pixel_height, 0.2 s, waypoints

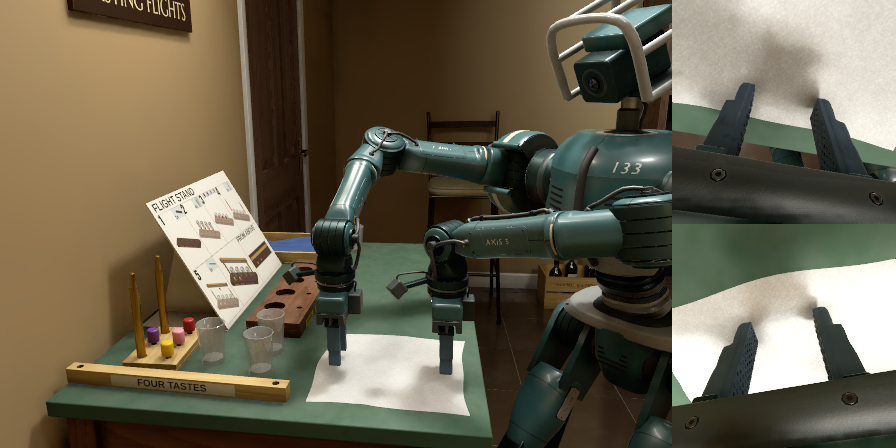R -9 461 909, 1 100 0, 19 0 98, 46. L 175 461 870, 1 100 1, 17 -1 99, 46. Base. Camera 488, -1 25 97, 100 3 0

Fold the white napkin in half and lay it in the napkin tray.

R337353020500500500500 L445361020 B500500500
